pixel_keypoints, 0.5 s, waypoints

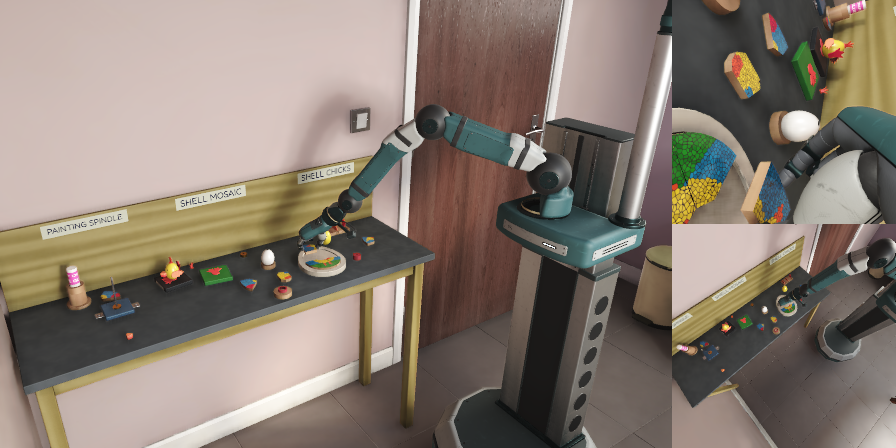R -87 76 1895, -12 59 80, -97 12 -23, 22, tips 15 21 125, 15 72 126, 6 44 64. Base. Camera 924, 0 -91 -42

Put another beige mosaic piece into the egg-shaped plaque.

R475509502476540501468542503t500507499i501493499m500500500 B500500500
